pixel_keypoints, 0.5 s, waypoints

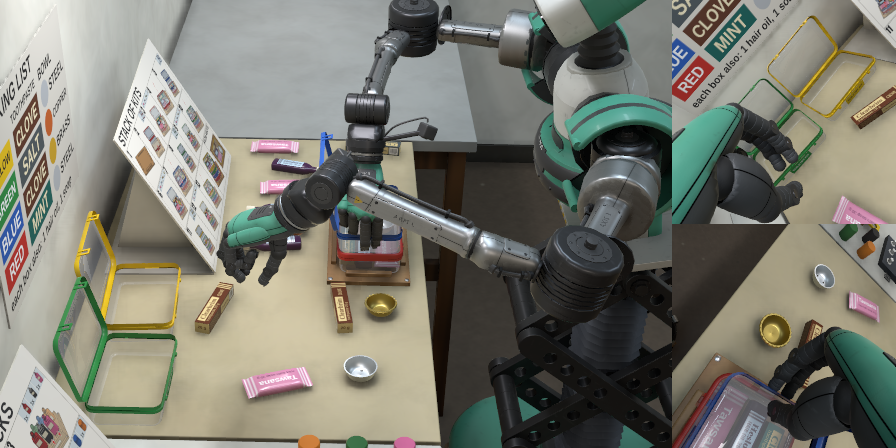R 58 23 1813, -2 70 72, -4 71 -70, 6, tips 14 36 124, 23 57 125, 6 57 125, -10 42 56, -22 42 51. L -117 70 1514, -10 82 56, 94 26 -22, 17, tips 15 -31 124, 24 -62 126, 6 -62 125, -10 -40 66, -21 -39 59. Base. Camera 1075, 1 -84 -54

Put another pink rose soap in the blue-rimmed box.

R536431496533497497533520494t500496500i500504500m500505501r500498508l501498506 L422470501431580501404570501t500501500i500499500m500499500r500500500l501500499 B500500500
